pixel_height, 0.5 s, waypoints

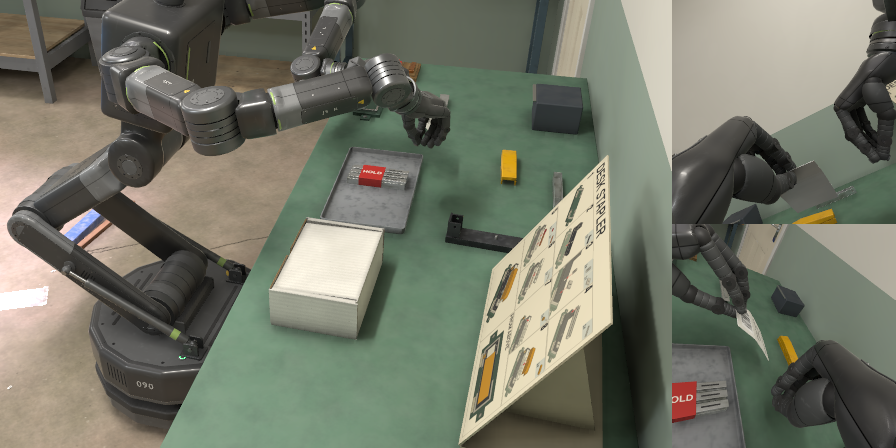R 172 695 1349, 5 98 20, 75 -17 63, 0, tips 15 41 124, 21 51 126, 4 49 125, -12 51 122, -27 53 109. L 149 662 1477, 79 49 -37, -50 86 6, 0, tips 15 -39 124, 21 -50 125, 5 -52 125, -12 -50 121, -27 -49 109. Base. Camera 845, 1 56 83, 100 -1 0

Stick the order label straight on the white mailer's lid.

R418138150500500500500t501503499i499496498m500499500r500501500l500500500 L403095183500500500500t501494498i500504498m500502499r499500500l500500500 B490426500
